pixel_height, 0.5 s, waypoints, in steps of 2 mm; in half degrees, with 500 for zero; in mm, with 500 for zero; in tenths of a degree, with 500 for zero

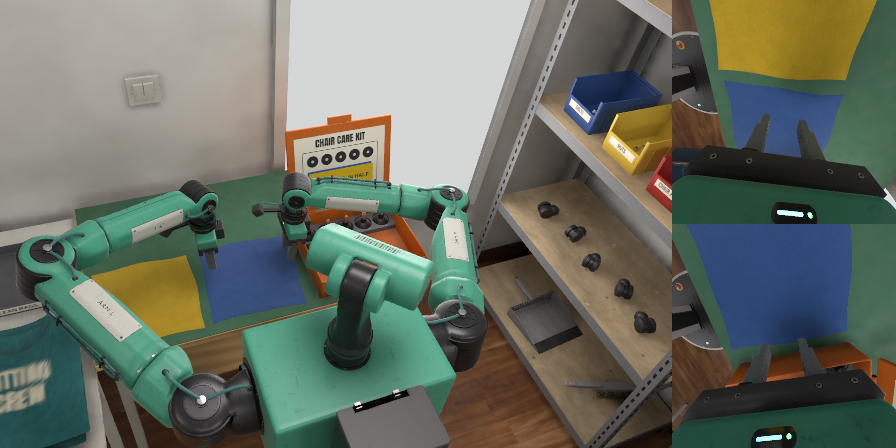R -22 1199 1070, -7 100 -2, -31 0 95, 41. L -218 1180 1009, 8 100 2, -26 0 97, 40. Base. Camera 2137, 6 71 70, 100 -9 0

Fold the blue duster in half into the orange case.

R287254457500500500500 L208266457500495500500 B500500500
